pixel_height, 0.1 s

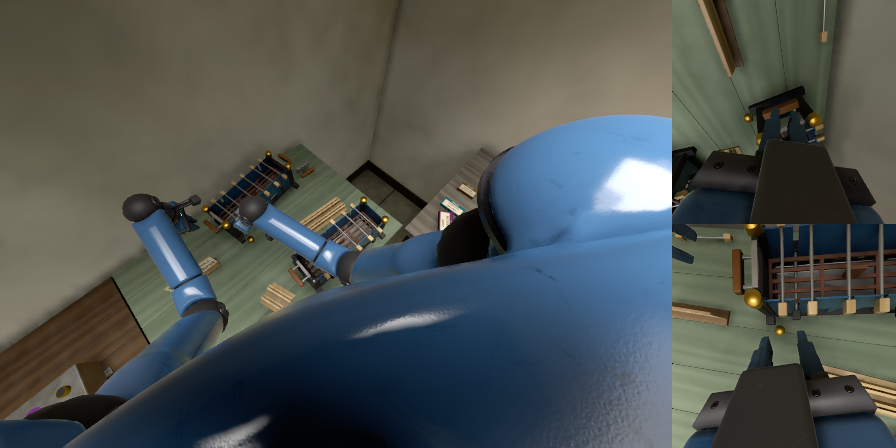R -324 730 354, -44 87 23, 47 0 88, 37. L -496 701 333, -7 96 26, -43 -26 87, 14. Base. Camera 890, 0 90 43, 100 0 0

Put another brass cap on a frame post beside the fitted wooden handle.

R242227127500500500500 L176223190502486503500 B500500500
